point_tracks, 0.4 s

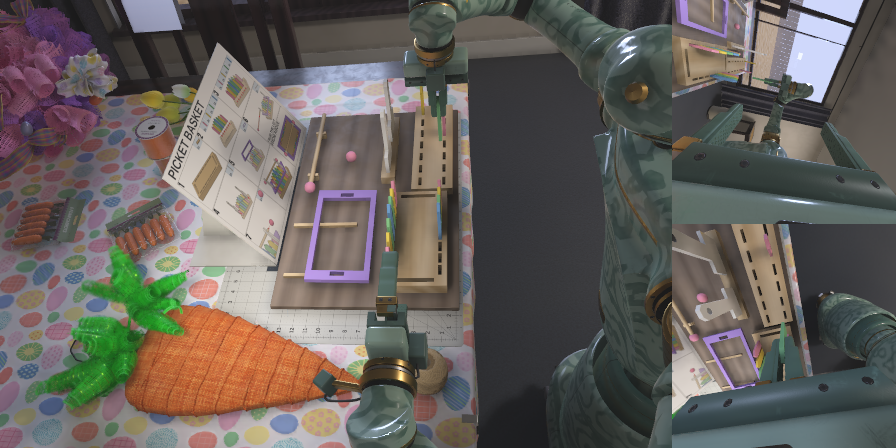R 194 -218 1211, 17 64 75, 98 -2 -20, 5. L 80 86 860, 12 -76 64, -18 -65 -74, 110. Base. Camera 1011, -16 -65 -74
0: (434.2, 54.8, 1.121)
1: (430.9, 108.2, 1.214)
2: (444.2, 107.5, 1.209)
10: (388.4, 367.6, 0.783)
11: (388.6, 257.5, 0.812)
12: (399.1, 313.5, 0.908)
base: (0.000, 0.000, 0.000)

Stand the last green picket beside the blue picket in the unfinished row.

0: (432.0, 89.9, 1.060)
1: (430.1, 143.7, 1.151)
2: (441.3, 143.2, 1.147)
10: (388.2, 368.0, 0.783)
11: (388.3, 258.0, 0.812)
12: (398.9, 313.9, 0.908)
